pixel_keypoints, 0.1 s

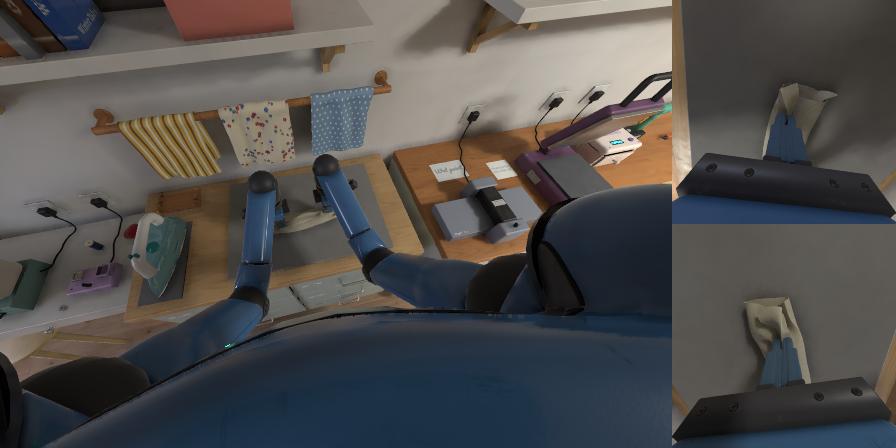R -31 -58 846, -1 48 88, 30 84 -45, 2. L -200 -2 815, 1 48 88, -31 -83 46, 2. Base. Camera 1629, 0 -48 -88

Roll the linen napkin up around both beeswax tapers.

R490448501490471504493481498 L436471502444493505445504498 B500500500
